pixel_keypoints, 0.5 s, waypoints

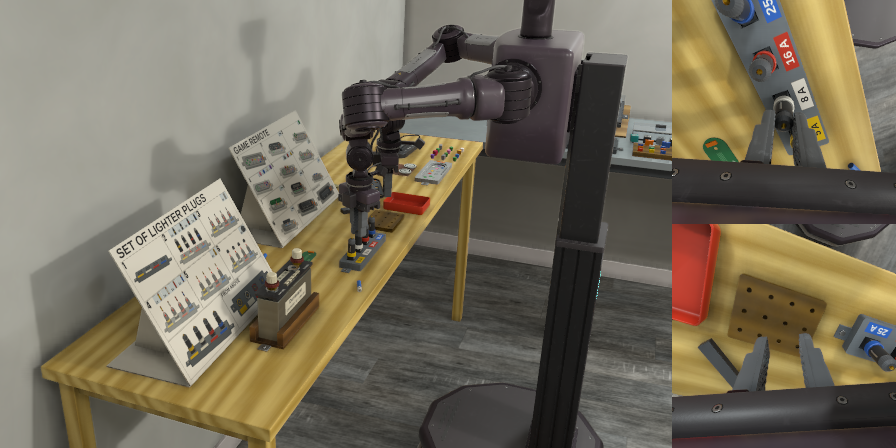R 148 -97 2126, -1 92 40, 3 40 -92, 28. L 59 17 1937, 0 92 40, 66 30 -69, 17. Base. Camera 1661, 1 -92 -40

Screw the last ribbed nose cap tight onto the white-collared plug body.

R551389500549444500551453500 L523443500519510500524505500 B500500500
